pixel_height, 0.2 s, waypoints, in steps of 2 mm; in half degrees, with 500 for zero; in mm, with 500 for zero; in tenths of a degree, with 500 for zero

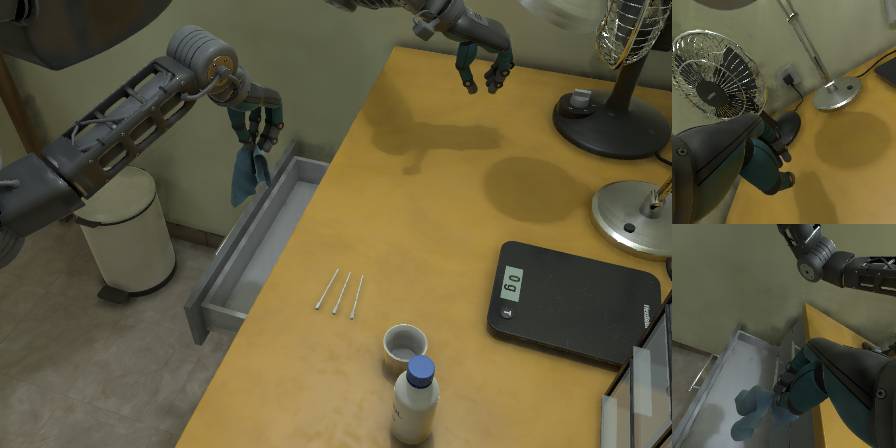R -140 610 803, -4 100 -5, 57 6 82, 0, tips 14 37 124, 22 49 125, 4 49 125, -12 47 122. L 241 534 852, 14 99 7, -99 14 -3, 15, tips 15 -32 124, 21 -62 125, 4 -62 125, -12 -62 122. Base. Camera 1561, 0 71 70, 100 0 0

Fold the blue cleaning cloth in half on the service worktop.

R255114503501495500500t502511496i499493497m500497499r500500500 L482084514500500500501t500500500i500500500m500500500r500500500
